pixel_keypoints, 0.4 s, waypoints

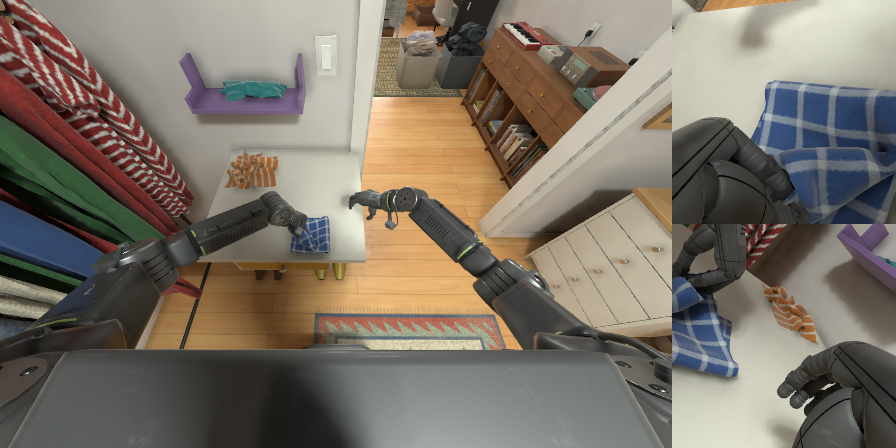R 82 -41 764, -22 40 89, -82 -57 6, 57, tips 13 5 104, 17 74 105, 4 74 105, -10 74 102, -23 76 92. L -128 35 770, -13 72 69, -47 56 -68, 0, tips 13 -32 105, 18 -42 105, 4 -40 106, -10 -38 102, -24 -40 92. Base. Head 0 57. Camera 1529, 0 -54 -84

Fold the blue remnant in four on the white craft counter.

R536453500531489500515472500t500499500i500500500l500500500 L463476475458515485464511483t501485495i499508497m499504498r500500500l500499500 B500500500
